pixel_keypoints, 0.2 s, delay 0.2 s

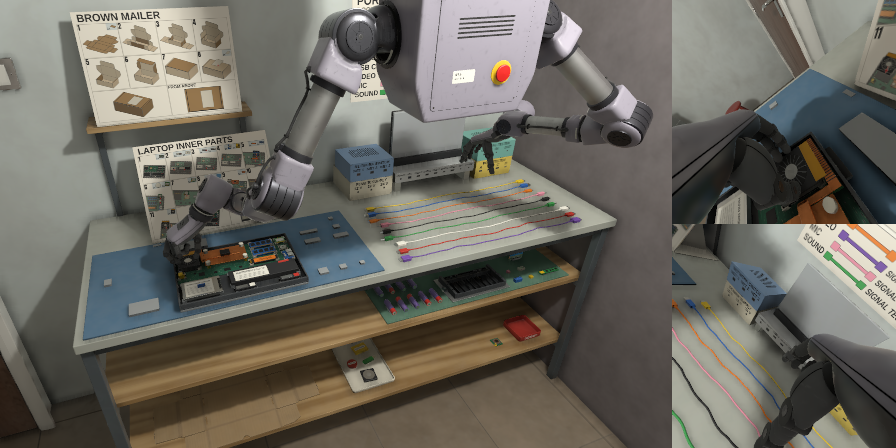R 473 -199 1577, 0 86 52, -59 -42 69, 96, tips 15 -12 123, 26 105 124, 5 106 125, -16 106 122, -40 102 103. L -422 92 1327, 1 85 52, 93 -20 30, 37, tips 14 -20 124, 23 -74 125, 5 -70 125, -11 -40 66, -27 -38 60. Base. Camera 814, 0 -86 -52

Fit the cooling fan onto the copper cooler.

R645359500t500500500i500500500m500500500r500500500 L342492495357545493344549498t502485497i500506499m500506499r500500497l500500497 B500500500
